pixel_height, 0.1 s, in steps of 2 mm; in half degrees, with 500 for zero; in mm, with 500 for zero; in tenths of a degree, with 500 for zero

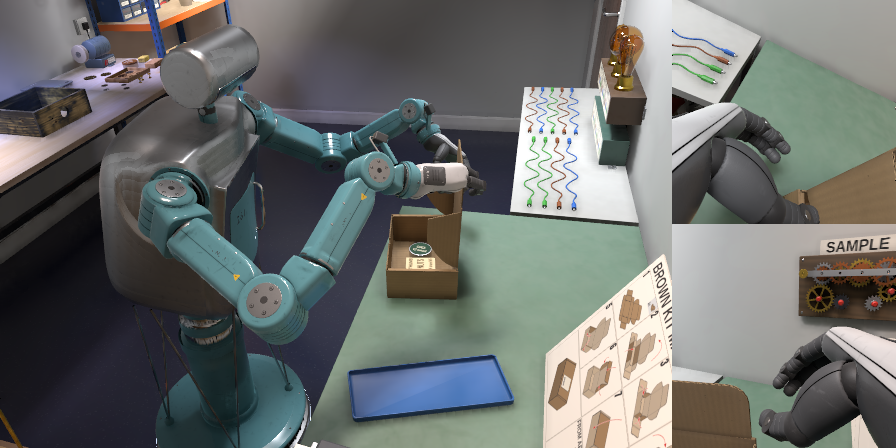R 197 527 955, 40 67 62, 91 -25 -32, 26, tips 16 28 123, 21 68 124, 4 71 124. L 239 673 1253, -14 51 -85, -90 -42 -10, 60, tips 15 -9 124, 21 -84 125, 4 -84 125. Base. Camera 1582, -4 52 85, 100 8 0

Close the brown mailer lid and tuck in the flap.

R456165542488497491495t500507499i500495499m500496500 L450190444496504519499t500500500m500500500 B500500500
